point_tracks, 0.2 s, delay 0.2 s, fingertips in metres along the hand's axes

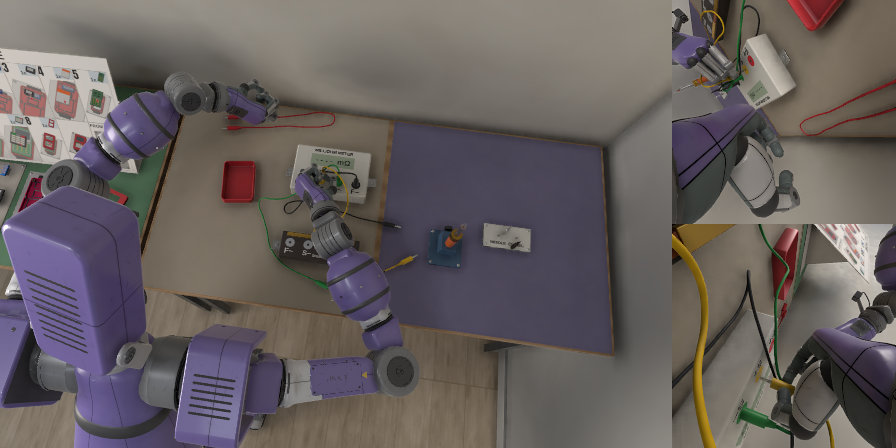R -29 -128 1088, 39 -65 65, -91 -40 13, 0, tips 19 36 105, 18 57 109, 7 45 62, -10 43 56. L -161 -314 1084, 49 -64 59, -63 -73 -27, 10, tips 18 -29 107, 18 -65 108, 7 -43 74, -10 -40 66. Base. Camera 1068, 1 -33 -94
0: (301.5, 200.9, 1.010)
1: (326.9, 171.7, 1.087)
2: (319.4, 168.5, 1.089)
3 thumb: (0.019, 0.036, 0.105)
4 index: (0.018, 0.057, 0.109)
5 middle: (0.007, 0.045, 0.062)
6 ring: (-0.010, 0.043, 0.056)
10: (237.9, 117.7, 1.012)
11: (264.2, 87.6, 1.080)
12: (272.7, 97.8, 1.088)
13 thumb: (0.018, -0.029, 0.107)
14 index: (0.018, -0.065, 0.108)
15 middle: (0.007, -0.043, 0.074)
16 ring: (-0.010, -0.040, 0.066)
base: (0.000, 0.000, 0.000)

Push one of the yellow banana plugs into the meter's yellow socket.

0: (299.8, 199.9, 1.010)
1: (325.3, 170.8, 1.087)
2: (317.9, 167.6, 1.090)
3 thumb: (0.020, 0.054, 0.095)
4 index: (0.023, 0.038, 0.095)
5 middle: (0.007, 0.045, 0.063)
10: (237.9, 117.7, 1.012)
11: (264.2, 87.7, 1.079)
12: (272.7, 97.8, 1.088)
13 thumb: (0.018, -0.028, 0.107)
14 index: (0.017, -0.065, 0.108)
